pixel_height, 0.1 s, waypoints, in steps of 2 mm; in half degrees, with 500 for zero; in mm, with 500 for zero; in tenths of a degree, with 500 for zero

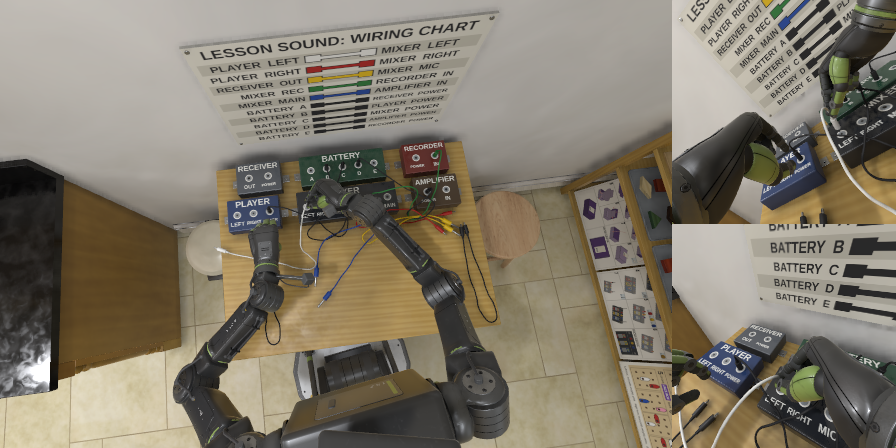R -79 1030 286, -60 78 -18, -29 0 96, 0, tips 15 41 125, 17 53 126, 7 45 65, -10 42 58, -22 41 52. L -175 1012 204, -7 88 48, 11 48 -87, 6, tips 15 -32 124, 16 -61 125, 6 -44 74, -10 -40 66, -22 -39 59. Base. Camera 1965, 0 98 21, 100 0 0

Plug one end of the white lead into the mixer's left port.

R309202465t501507498i501490497m500500499r500500500l500500500 L273228477500500500499t500500500i499500500m500500500r500500500l500500500 B500500500
